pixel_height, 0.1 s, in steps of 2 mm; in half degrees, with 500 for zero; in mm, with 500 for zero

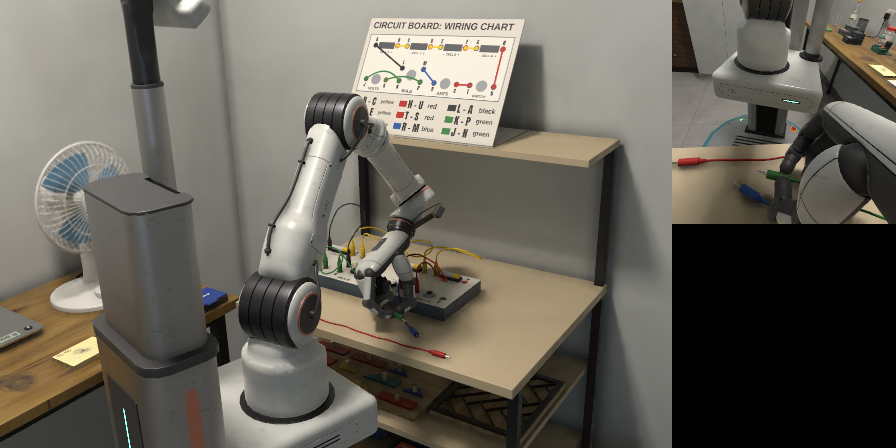R 95 741 1435, 20 90 -39, -89 0 -46, 0, tips 24 52 154, 26 79 156, 9 62 93, -14 59 83, -30 58 75. Camera 1519, -2 34 94, 100 5 0

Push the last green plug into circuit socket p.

R393315392502501501500t500503499i500497499m500500500r499501499l501500500
